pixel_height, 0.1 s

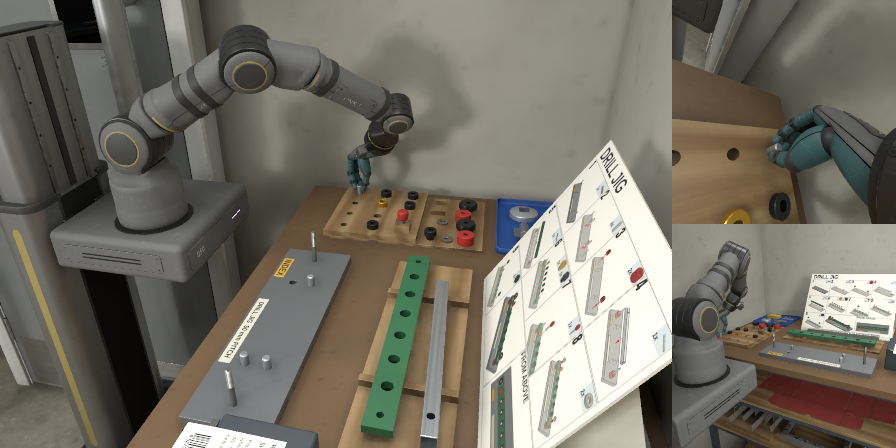R 37 498 1095, 0 100 0, -54 0 84, 5, tips 13 29 104, 20 49 105, 5 45 105. Base. Camera 534, -2 48 88, 100 4 0

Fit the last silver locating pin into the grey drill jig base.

R359178055500502500495t501503499i500498499m500499500 B500500500
